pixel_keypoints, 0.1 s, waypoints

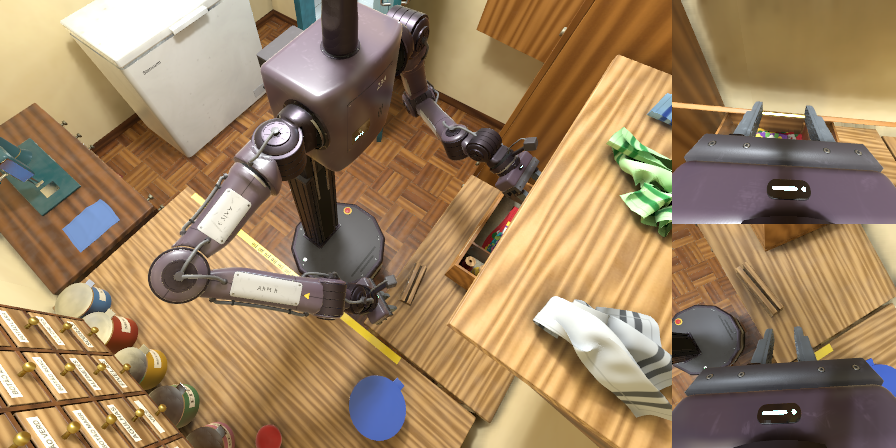R 148 221 881, 57 25 78, 42 73 -55, 29. L 533 -65 798, 76 64 1, -61 73 -31, 60. Base. Camera 1879, -4 -41 -91

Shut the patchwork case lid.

R530612499547605500556627499 L659416530689474531700445527 B500500500
